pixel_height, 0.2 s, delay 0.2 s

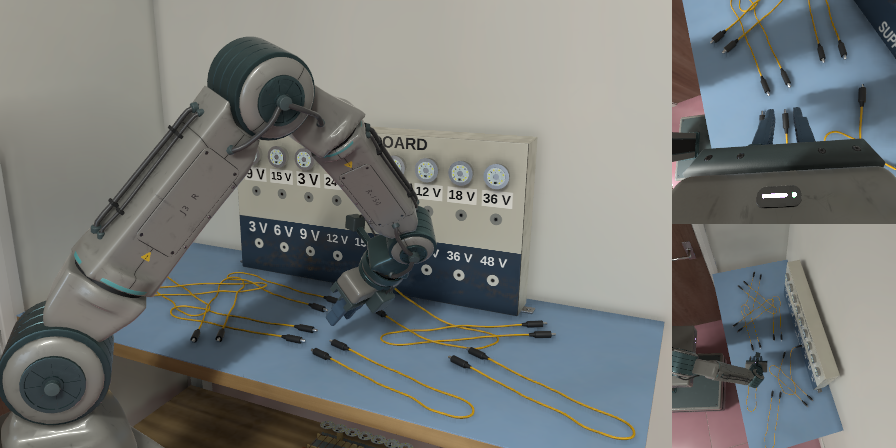R 0 479 1055, -46 76 45, 70 0 72, 26. Base. Camera 545, -1 29 96, 100 2 0

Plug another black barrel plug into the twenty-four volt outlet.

R341335025500501500500 B500500500
